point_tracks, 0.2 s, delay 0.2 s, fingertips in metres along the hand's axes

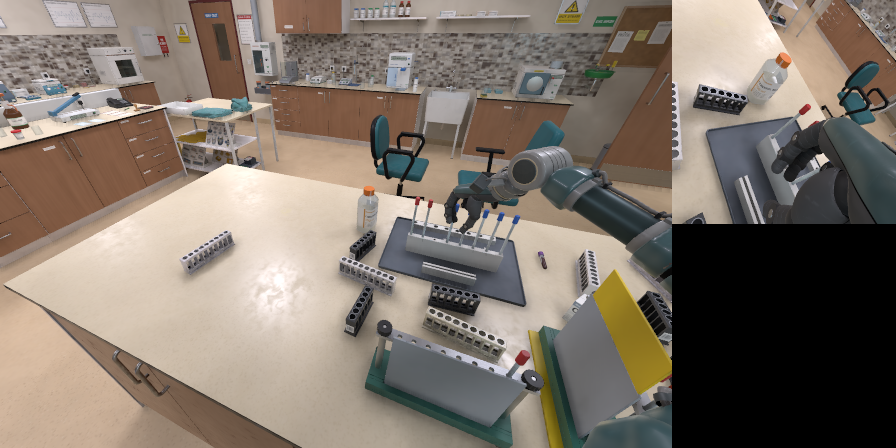R 301 -2 666, -4 79 61, -32 -59 74, 25, tips 15 27 125, 24 67 125, 6 67 125, -10 40 66, -21 39 59. Base. Head -29 35. Camera 654, 0 -81 -58
0: (474.1, 178.8, 0.592)
1: (463.2, 227.6, 0.649)
2: (451.1, 216.9, 0.682)
3 thumb: (0.015, 0.027, 0.125)
4 index: (0.024, 0.067, 0.125)
5 middle: (0.006, 0.067, 0.125)
6 ring: (-0.010, 0.040, 0.066)
7 little: (-0.021, 0.039, 0.059)
base: (0.000, 0.000, 0.000)
head: (-0.499, 0.619)

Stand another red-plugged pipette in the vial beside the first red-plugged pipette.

0: (455.3, 161.5, 0.677)
1: (445.0, 205.9, 0.734)
2: (440.9, 196.7, 0.770)
4 index: (0.024, 0.066, 0.126)
head: (-0.497, 0.617)
